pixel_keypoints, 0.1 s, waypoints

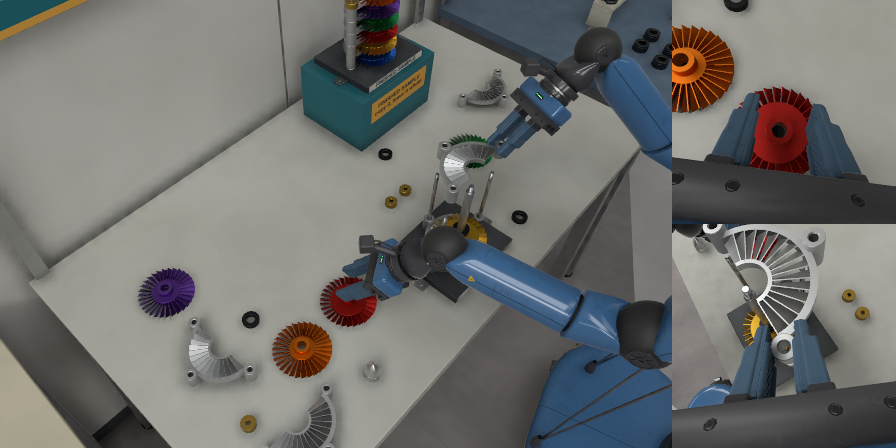R 302 -145 1081, -64 67 38, -41 -71 57, 20. L 24 110 1100, -68 31 66, 23 -77 60, 43. Base. Camera 1004, -1 -62 -78

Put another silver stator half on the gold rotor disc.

R710320497662397502657388492 L560560500516564500509606500 B500500500
